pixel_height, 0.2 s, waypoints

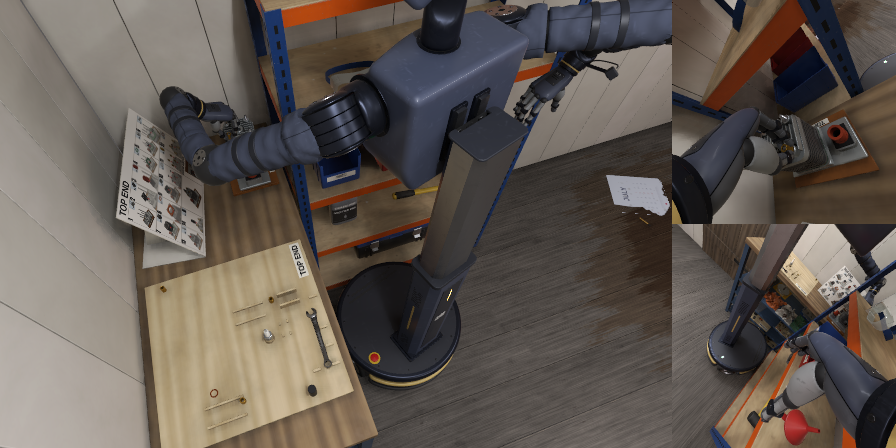R 568 893 962, 0 100 0, -88 0 -48, 96, tips 15 -12 123, 21 106 124, 4 106 125, -13 107 122, -28 104 102. L -373 949 974, -3 99 12, -87 3 -49, 5, tips 15 -37 124, 23 -55 125, 6 -58 125, -10 -43 56, -22 -42 51. Base. Camera 1135, -3 83 55, 100 4 0

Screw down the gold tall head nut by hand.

R538114242500500500500t500500500i500500500m500500500r500500500 L228133187499521502495t499484494i499506498m500508496r500501500l500500500 B500500500
